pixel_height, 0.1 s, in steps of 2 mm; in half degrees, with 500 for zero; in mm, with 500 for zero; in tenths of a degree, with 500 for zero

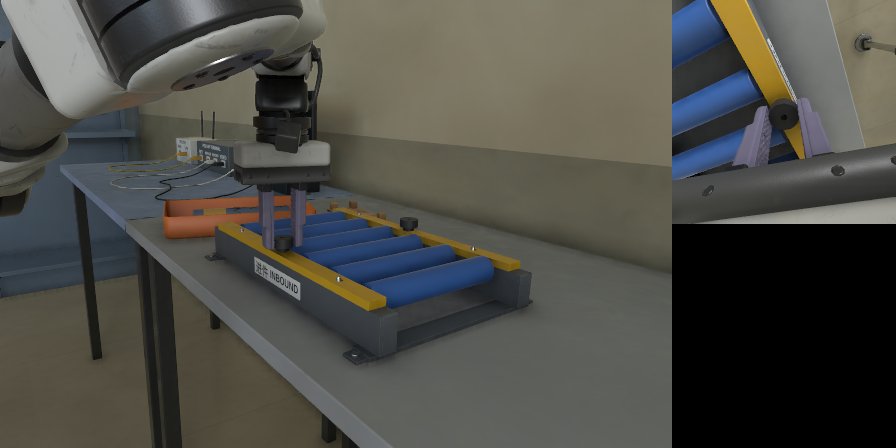R -66 167 608, -1 100 0, -92 -1 -40, 27. Base. Camera 1043, 0 24 97, 100 -2 0

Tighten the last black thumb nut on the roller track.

R282237438499556499495 B500500500
